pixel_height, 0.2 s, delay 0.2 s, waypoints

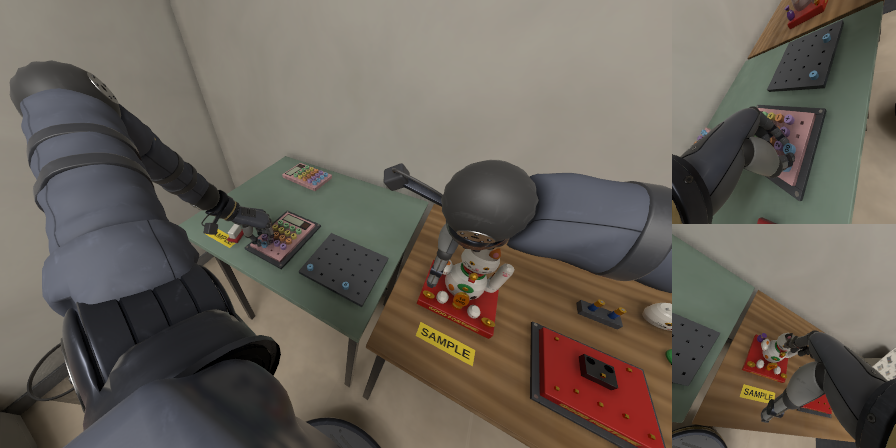R 195 330 258, 0 100 0, 67 0 74, 96, tips 15 -12 123, 21 106 124, 4 106 125, -13 107 122, -28 104 102. L -227 561 502, 3 100 1, -97 3 -24, 5, tips 15 -33 124, 16 -61 125, 7 -45 63, -10 -43 56, -22 -41 51. Base. Camera 601, 0 69 72, 100 0 0

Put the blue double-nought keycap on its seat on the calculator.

R447257270 L263242037500501500495t502487496i502513496m500500500r500500500l501501500 B500500500
